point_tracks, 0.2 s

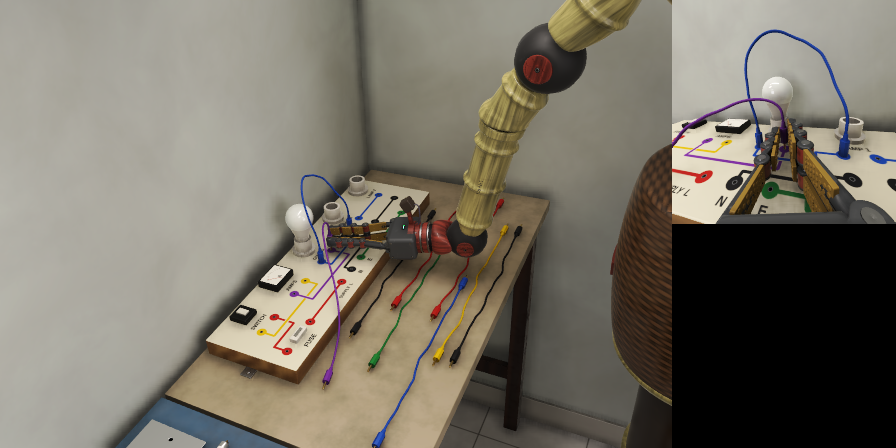R 2 31 1424, -95 2 31, 25 -55 80, 12. Base. Camera 878, -9 -83 -55
0: (390.1, 236.9, 1.387)
1: (333.9, 241.7, 1.411)
2: (337.6, 233.3, 1.436)
base: (0.000, 0.000, 0.000)

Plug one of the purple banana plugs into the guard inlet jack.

0: (389.8, 237.3, 1.387)
1: (334.3, 240.6, 1.416)
2: (336.7, 235.3, 1.432)
